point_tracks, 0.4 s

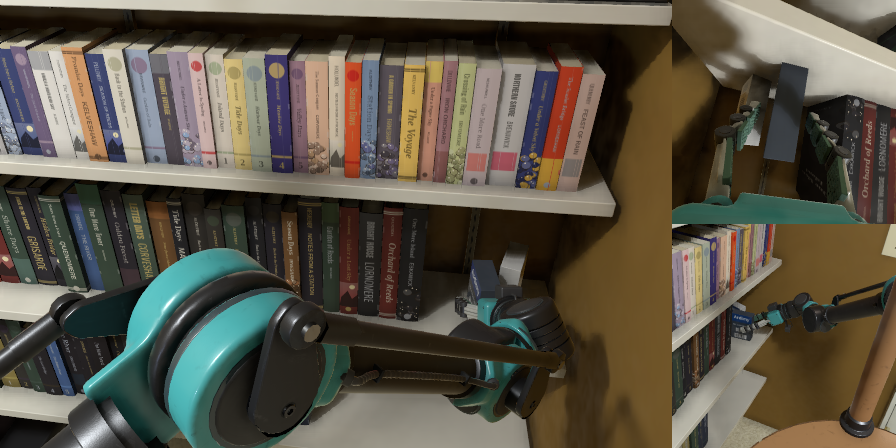R 256 138 991, 1 0 100, -100 0 1, 70. Camera 722, 0 -84 -54
0: (504.8, 314.9, 0.871)
1: (511.0, 303.6, 0.990)
2: (458.4, 303.3, 0.991)

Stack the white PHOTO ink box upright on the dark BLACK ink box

0: (503.9, 305.9, 0.847)
1: (515.4, 293.7, 0.964)
2: (460.7, 291.3, 0.970)
